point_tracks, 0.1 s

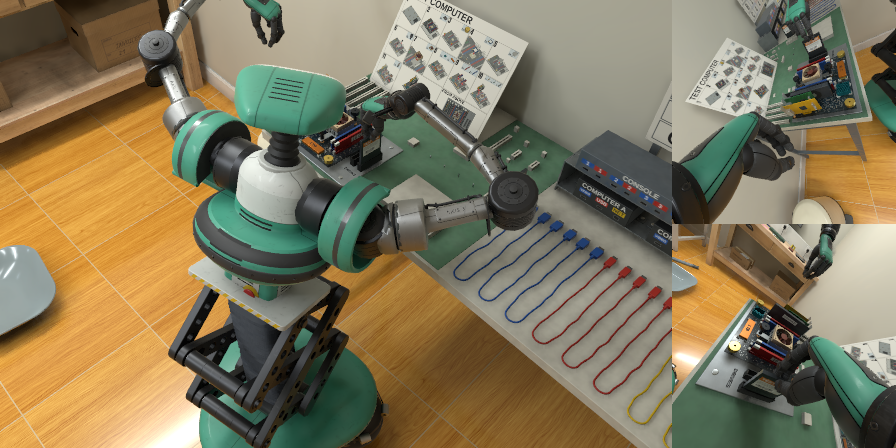R 88 -228 1564, -6 59 80, -54 -70 47, 0, tips 14 38 124, 24 52 126, 8 54 125, -10 43 56, -22 42 51. L -193 -521 1749, 0 67 74, -94 -25 23, 6, tips 15 -37 125, 23 -57 126, 6 -57 125, -10 -40 66, -21 -39 60. Base. Camera 1964, -1 -67 -74
0: (375.0, 97.4, 1.467)
1: (372.0, 135.7, 1.559)
2: (367.5, 130.7, 1.568)
3: (0.014, 0.038, 0.124)
4: (0.024, 0.052, 0.126)
5: (0.008, 0.054, 0.125)
6: (-0.010, 0.043, 0.056)
7: (-0.022, 0.042, 0.051)
10: (263.2, 0.0, 1.660)
11: (262.9, 38.8, 1.752)
12: (271.2, 40.4, 1.746)
13: (0.015, -0.037, 0.125)
14: (0.023, -0.057, 0.126)
15: (0.006, -0.057, 0.125)
16: (-0.010, -0.040, 0.066)
17: (-0.021, -0.039, 0.060)
base: (0.000, 0.000, 0.000)

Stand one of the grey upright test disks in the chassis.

0: (374.9, 98.8, 1.472)
1: (371.9, 137.2, 1.563)
2: (367.5, 132.4, 1.572)
3: (0.015, 0.038, 0.124)
4: (0.024, 0.051, 0.126)
5: (0.008, 0.053, 0.125)
6: (-0.010, 0.043, 0.055)
10: (263.5, -0.1, 1.661)
11: (263.1, 38.7, 1.753)
12: (271.4, 40.3, 1.747)
13: (0.015, -0.036, 0.125)
15: (0.006, -0.058, 0.126)
